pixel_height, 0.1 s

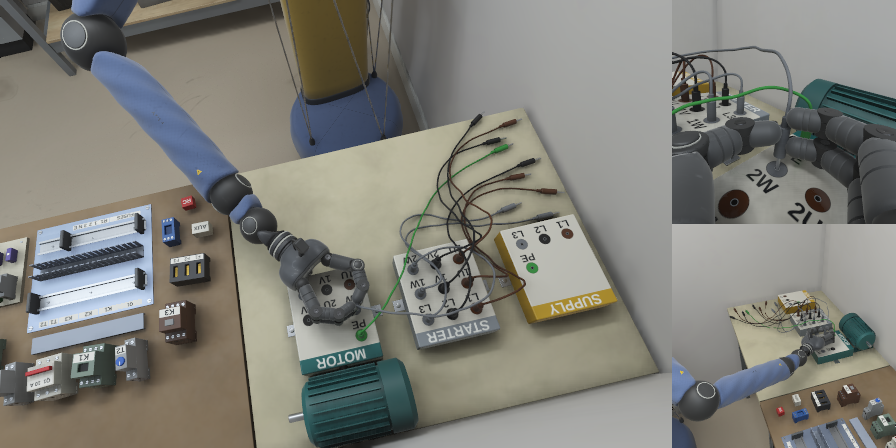R -27 751 150, 76 4 -65, -64 -10 -76, 4, tips 0 -14 159, 15 12 160, -15 13 161. Camera 846, -8 92 39, 100 9 0

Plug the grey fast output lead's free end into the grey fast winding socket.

R356306092500500500496t500505497i500495497m500495498
